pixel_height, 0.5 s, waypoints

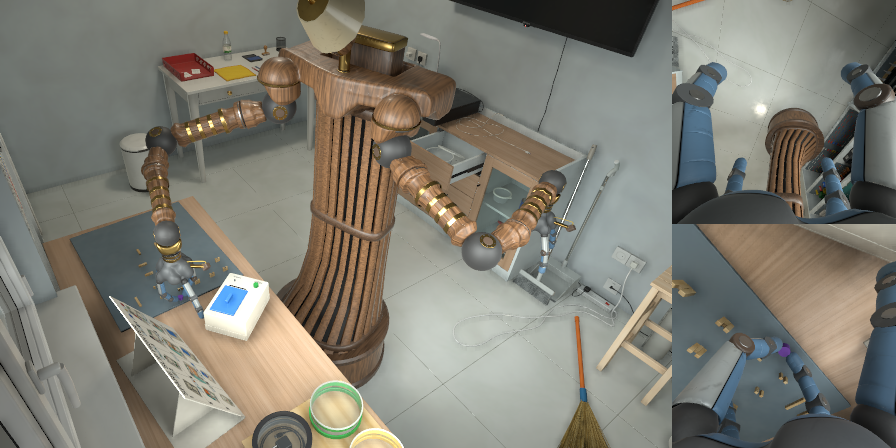R -477 1250 1146, 0 100 0, -70 0 -71, 15, tips 0 -17 179, 141 0 162, 0 18 179, -143 0 160. L 749 1068 1276, 0 100 0, 23 0 -97, 195, tips 0 110 179, 110 0 179, 0 -110 179, -110 0 179. Base. Camera 1279, 4 62 79, 100 -6 0

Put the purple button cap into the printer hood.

R178290048500500500497t500502500i499500501m500498500r504500503 L524247211500500500500 B500500500
